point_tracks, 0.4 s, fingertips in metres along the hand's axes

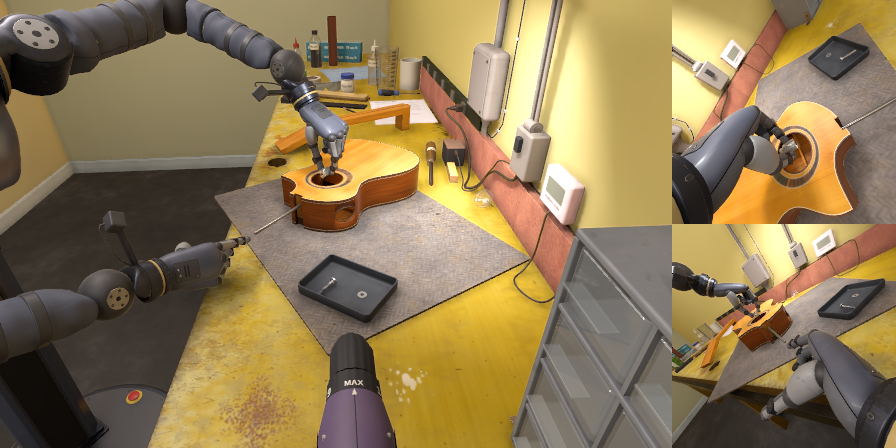R -227 36 795, 0 -21 98, 99 -10 -2, 72, tips 15 -12 123, 15 105 124, 6 43 75, -10 40 66, -21 38 60. L -22 -123 922, 4 85 53, -78 -31 54, 5, tips 15 -33 124, 15 -62 125, 7 -45 63, -10 -43 56, -22 -42 50. Camera 495, -4 -84 -53
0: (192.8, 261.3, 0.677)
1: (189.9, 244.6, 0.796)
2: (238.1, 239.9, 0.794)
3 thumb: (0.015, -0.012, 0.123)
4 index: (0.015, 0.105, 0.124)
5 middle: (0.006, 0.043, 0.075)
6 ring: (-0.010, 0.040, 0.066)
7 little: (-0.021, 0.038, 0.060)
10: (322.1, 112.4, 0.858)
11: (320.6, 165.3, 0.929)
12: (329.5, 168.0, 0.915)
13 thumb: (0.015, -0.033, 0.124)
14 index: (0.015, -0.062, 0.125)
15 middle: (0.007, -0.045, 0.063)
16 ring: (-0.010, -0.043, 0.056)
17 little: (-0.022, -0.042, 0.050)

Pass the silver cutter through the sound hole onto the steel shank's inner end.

0: (195.8, 259.0, 0.681)
1: (192.6, 243.3, 0.800)
2: (240.6, 238.4, 0.798)
4 index: (0.015, 0.106, 0.124)
6 ring: (-0.010, 0.040, 0.067)
10: (321.7, 118.5, 0.864)
11: (321.8, 170.4, 0.935)
12: (328.8, 172.6, 0.924)
13 thumb: (0.016, -0.041, 0.122)
14 index: (0.016, -0.054, 0.123)
